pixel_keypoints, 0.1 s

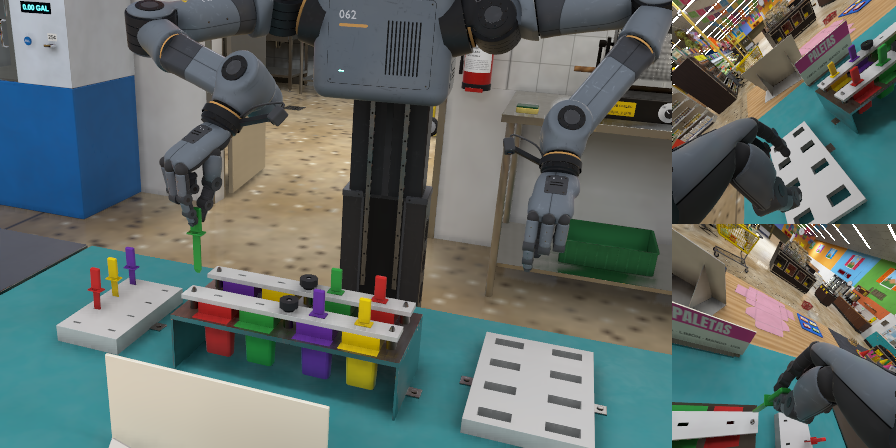R -214 -16 1048, -5 95 31, -73 18 -66, 0, tips 16 37 123, 24 55 125, 6 45 63, -14 42 56. L 321 52 1113, -4 94 34, 32 -31 89, 26, tips 17 -17 123, 26 -76 125, 6 -43 74, -13 -40 67. Base. Camera 622, 4 -94 -35

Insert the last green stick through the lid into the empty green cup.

R390368487396485488382488485t502510497i499490496m500500501r500500500 L708441500698538502696556498t500500500i499500500m500500499r500500500 B500500500
